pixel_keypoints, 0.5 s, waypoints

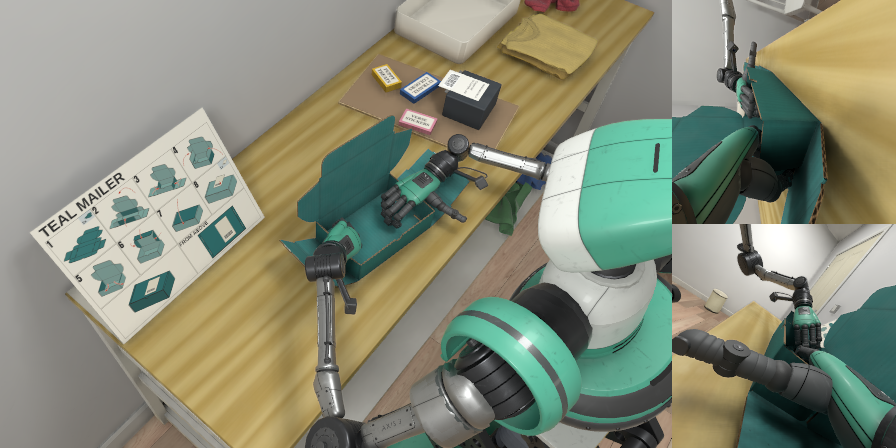R 159 1 1432, -34 77 53, -68 19 -71, 67, tips 122 1 31, 23 80 105, 5 84 111, -13 79 106, -32 69 91. L -10 54 1356, -41 4 91, -80 47 -38, 7, tips 15 -42 122, 19 -55 123, 4 -72 126, -12 -73 122, -27 -74 109. Base. Camera 1149, 1 -59 -81

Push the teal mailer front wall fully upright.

R585443506575499504555508507t500500500i500500501m500500500r500500500l499501501 L518533499489540498501529500t500501500i500498500m500498500r500498500l500498500 B500500500
